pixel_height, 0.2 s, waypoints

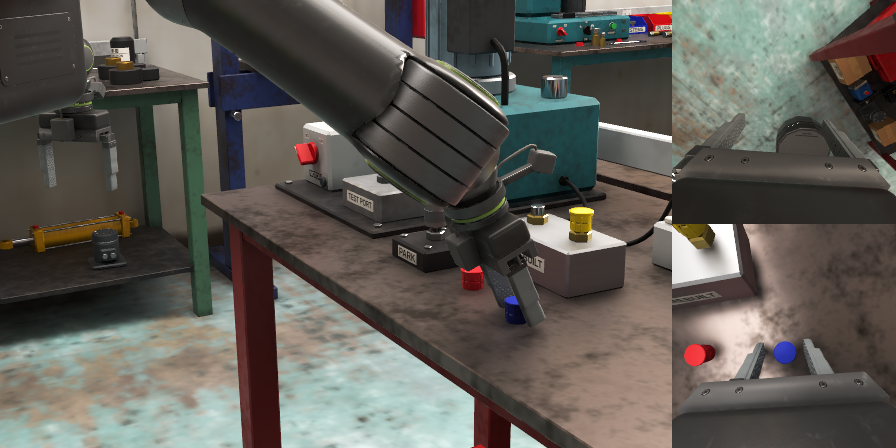R 197 386 1013, 38 91 13, 33 0 -94, 55. L -445 352 1565, 0 100 0, 95 0 -33, 110. Camera 405, -1 27 96, 100 3 0

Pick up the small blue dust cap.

R517303019500500500460 L080181053500500500500
